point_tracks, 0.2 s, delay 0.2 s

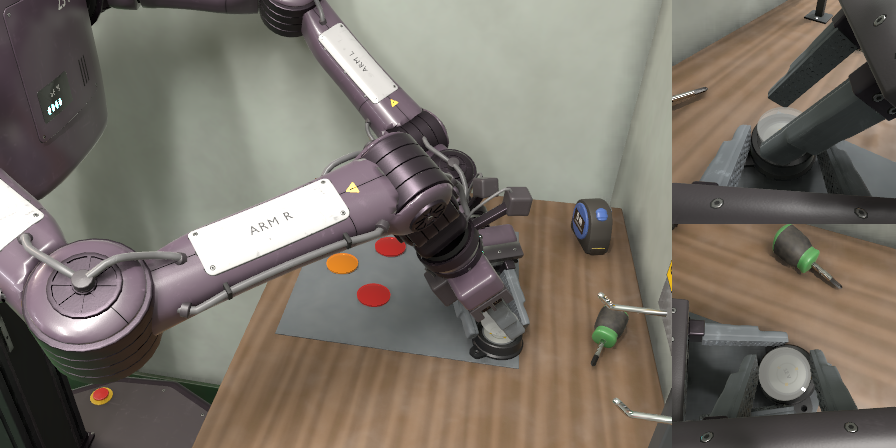R 200 107 821, 56 60 57, 22 56 -80, 44. L 196 121 842, 20 87 -45, -97 14 -17, 56. Camera 1413, -2 -82 -58
0: (456.4, 254.5, 0.752)
1: (491.4, 294.9, 0.846)
2: (513.6, 330.1, 0.795)
10: (466.5, 235.9, 0.896)
11: (465.9, 326.8, 0.835)
12: (523.4, 316.7, 0.848)

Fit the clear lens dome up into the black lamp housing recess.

0: (455.9, 261.0, 0.757)
1: (493.0, 304.1, 0.845)
2: (510.2, 331.8, 0.805)
10: (466.6, 236.1, 0.896)
11: (469.7, 326.4, 0.836)
12: (519.9, 317.5, 0.848)
